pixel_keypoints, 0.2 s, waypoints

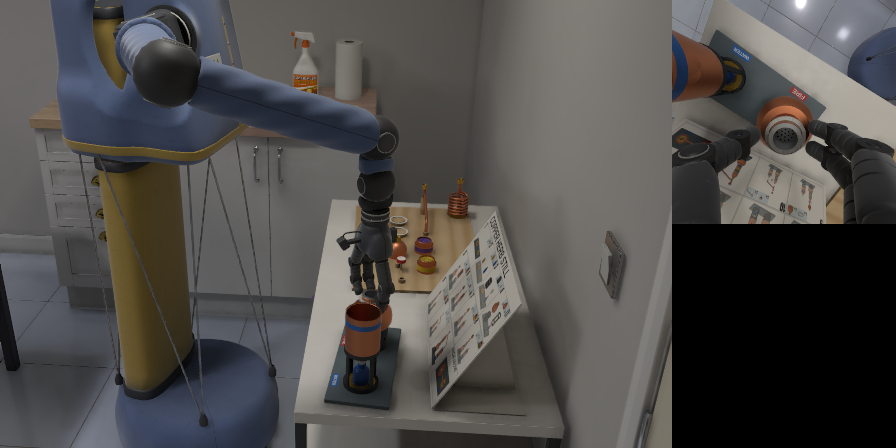R 79 153 1651, -1 90 44, -37 -41 83, 60, tips 0 -42 177, 15 41 178, -15 41 178. Base. Camera 994, 2 -90 -43

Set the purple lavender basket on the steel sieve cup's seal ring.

R537531500544618498527589502t500498500i500501500m500501500 B500501500
